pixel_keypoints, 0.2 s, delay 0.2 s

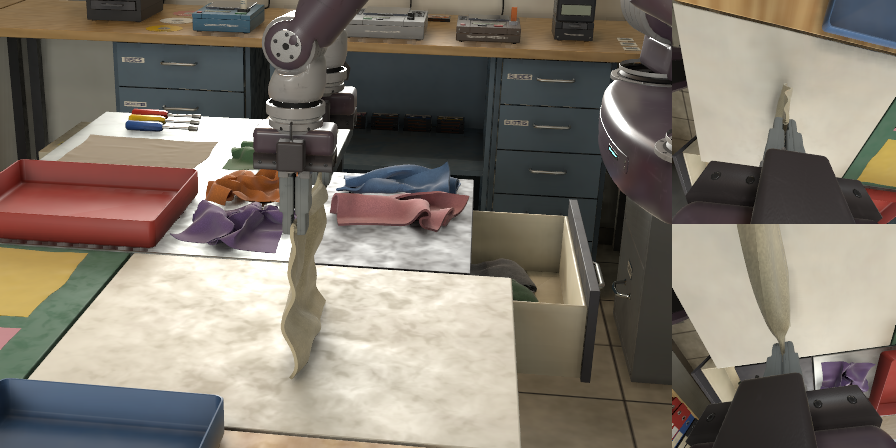R -21 -70 1495, -1 94 35, -99 -5 11, 5. L -49 -2 1304, -1 94 35, -99 -5 11, 6. Base. Camera 1456, 2 -94 -34

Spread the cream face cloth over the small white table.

R511328503517452503503451503 L490387503480526503498528503 B500500500
